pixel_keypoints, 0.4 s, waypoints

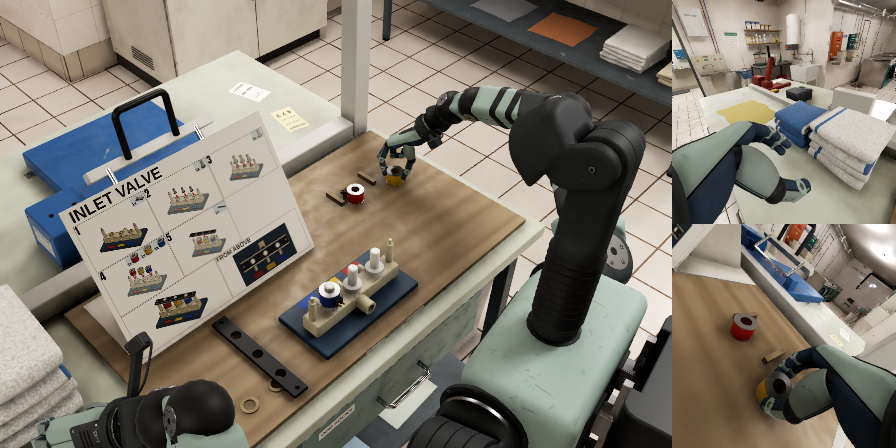R 132 -117 1628, -12 86 49, -90 -30 31, 29, tips 13 18 104, 20 58 105, 6 59 105, -9 34 51. L -323 242 900, -32 10 94, 89 -31 34, 44, tips 13 -11 104, 19 -67 105, 5 -68 105, -8 -33 56. Camera 1060, 0 -73 -68

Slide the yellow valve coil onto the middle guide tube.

R567334488564413490550407487t501513497i499493498m500494498r500501497 L239814500269773501213805499t500500500i500500500m500500500r500500500
